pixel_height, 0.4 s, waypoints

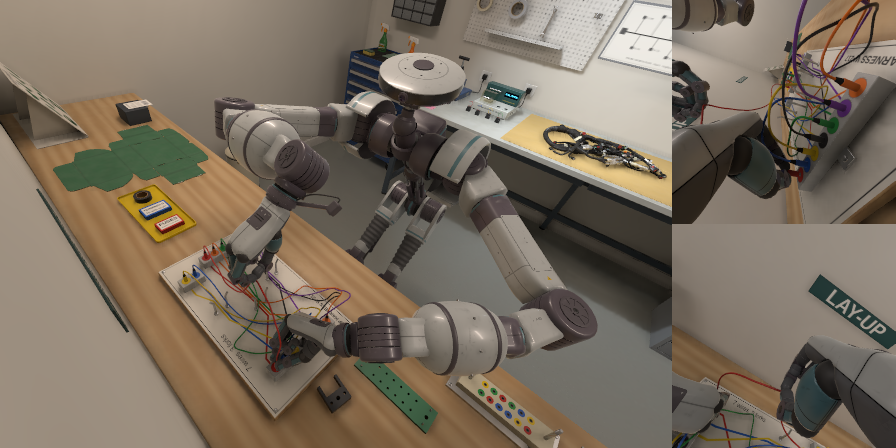R -116 522 387, -11 99 -10, -67 -15 -72, 0, tips 24 51 134, 28 65 136, 9 56 78. L -52 696 299, -56 76 -33, 71 22 -67, 0, tips 19 -48 152, 24 -68 155, 9 -56 79. Base. Camera 777, 7 67 74, 99 -11 0

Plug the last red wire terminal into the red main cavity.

R251278254500500500500t504522485i505479485m500500501 L278360075501500499500t504485495i503518493m500501501 B499500500
